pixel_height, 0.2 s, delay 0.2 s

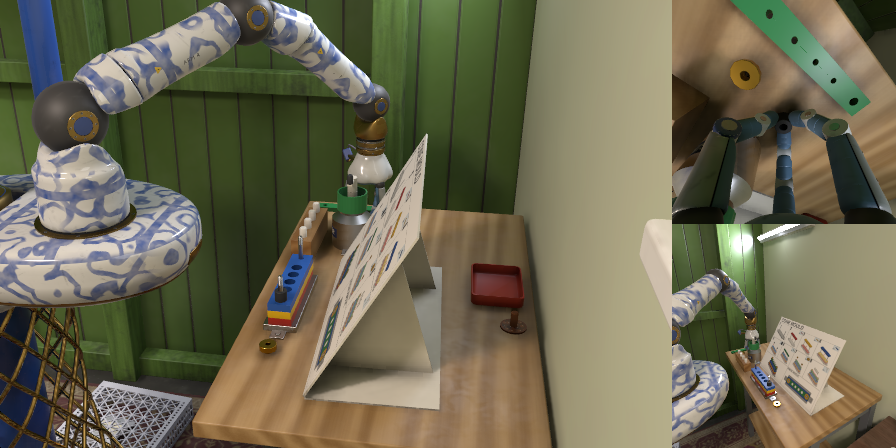R 70 652 1436, 0 100 0, 100 0 0, 14, tips 0 -16 146, 13 7 147, -13 8 147. Base. Camera 669, 0 42 91, 100 0 0

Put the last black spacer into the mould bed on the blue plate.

R368208040500499500486t500509496i487493493m513493493 B500500500
